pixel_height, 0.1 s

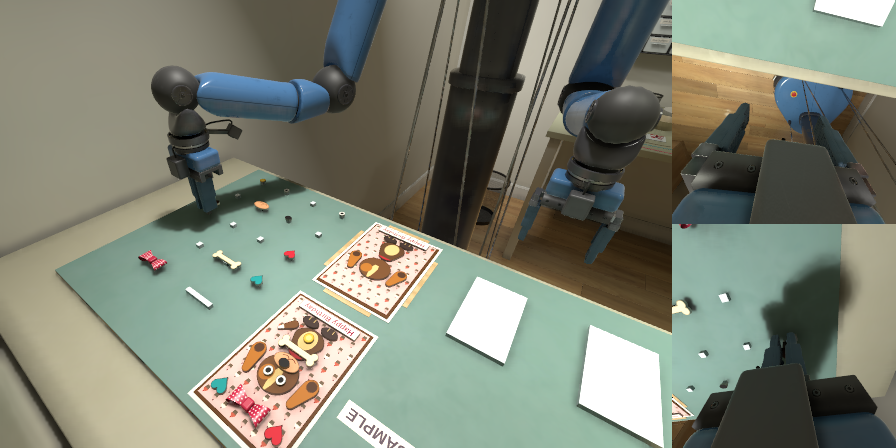R -264 376 582, 0 100 0, -79 0 61, 10. L 390 369 453, 0 100 0, -80 0 59, 94. Base. Camera 423, 1 59 81, 100 -1 0

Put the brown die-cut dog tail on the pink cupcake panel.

R222203050500509500497 L556241054
